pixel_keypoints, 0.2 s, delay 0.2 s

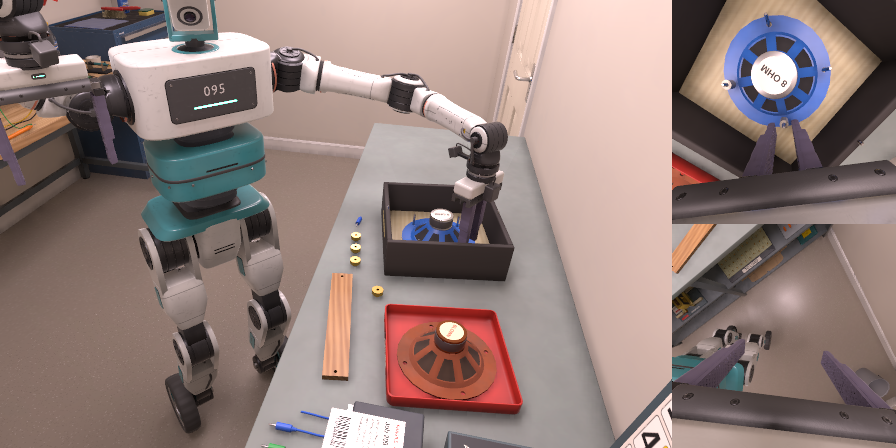R -444 -97 776, -2 83 55, -82 31 -49, 128. L 320 33 1139, -2 84 55, 75 -36 56, 26. Base. Camera 717, 2 -83 -55

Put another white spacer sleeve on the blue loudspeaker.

R209304500 L636395501631458502623469499 B500500500
